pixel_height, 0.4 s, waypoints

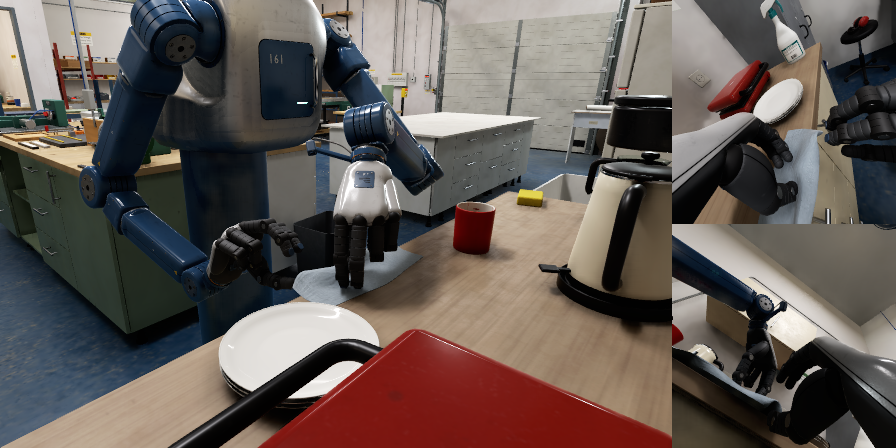R -86 324 707, 77 8 -64, 6 -100 -5, 50, tips 21 31 177, 33 102 178, 9 102 178, -14 57 94, -30 55 84. L 31 322 679, 0 100 -2, 11 1 99, 33, tips 20 -40 176, 33 -95 178, 9 -95 178, -14 -57 94, -30 -56 85. Camera 344, 0 32 95, 100 0 0

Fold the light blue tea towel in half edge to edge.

R291266019500500500493t500505500i500496500m500497500r500500500l500500500 L351272017501500500505t503505501i500500501m500500501r500500500l500500500
